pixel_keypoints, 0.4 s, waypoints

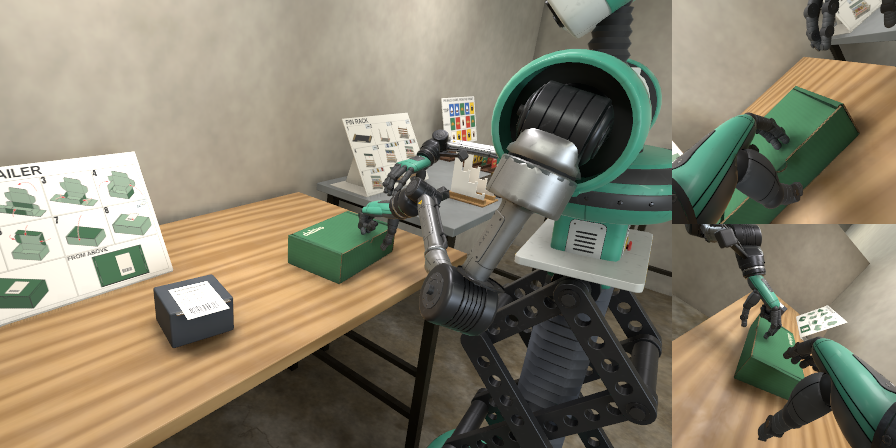R 199 -79 1318, -33 94 8, -64 -16 -75, 95, tips 15 -8 124, 21 102 125, 4 102 125, -13 102 122, -28 100 105. L 100 33 1157, -21 81 54, 58 55 -60, 55, tips 15 -12 124, 24 -82 125, 6 -82 125, -10 -40 66, -21 -39 60. Base. Camera 1308, 6 -93 -36

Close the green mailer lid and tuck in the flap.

R581400500576464498557453503t500500500i500500500m500499500r500500500l500502499 L552437458544510465529488457t500493500i500508500m500509500l500500500 B500500500
